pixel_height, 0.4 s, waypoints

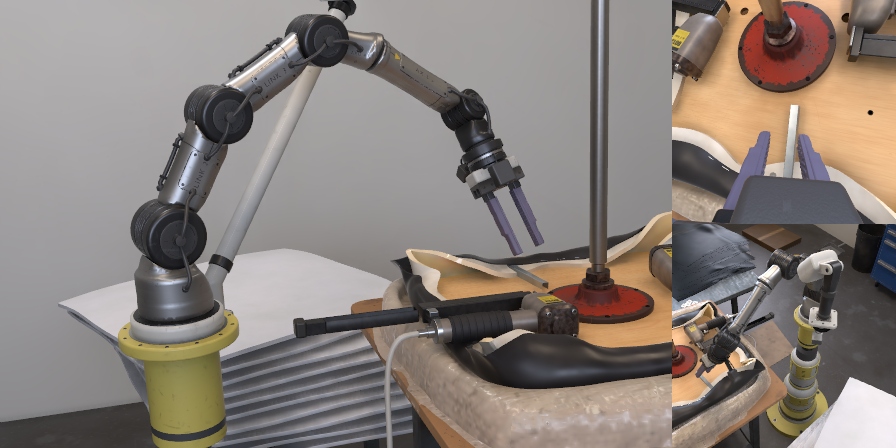R 280 444 1508, 36 87 -33, -90 24 -35, 30. Camera 529, -2 25 97, 100 6 0

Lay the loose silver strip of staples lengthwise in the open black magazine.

R528269044500501500500
